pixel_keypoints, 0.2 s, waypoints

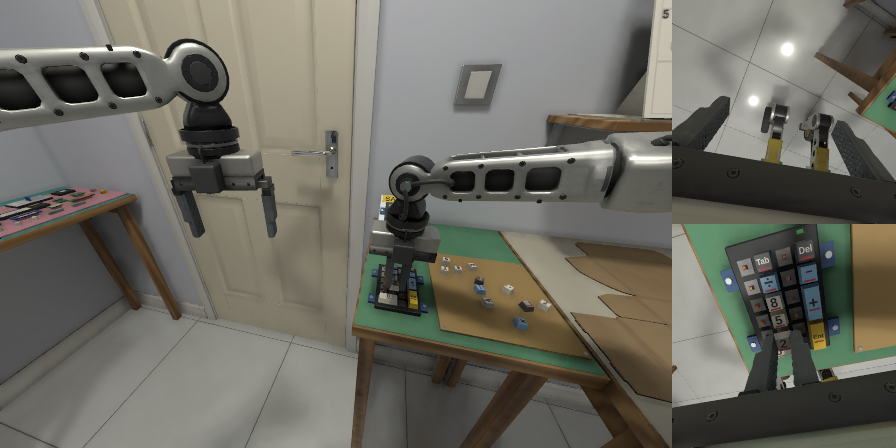R 117 113 442, 0 88 48, 97 12 -21, 15. L -165 7 365, 0 88 48, 100 0 0, 110. Base. Camera 355, 0 -88 -48

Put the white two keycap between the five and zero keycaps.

R566507500552584498562586505 L380392500 B500500500
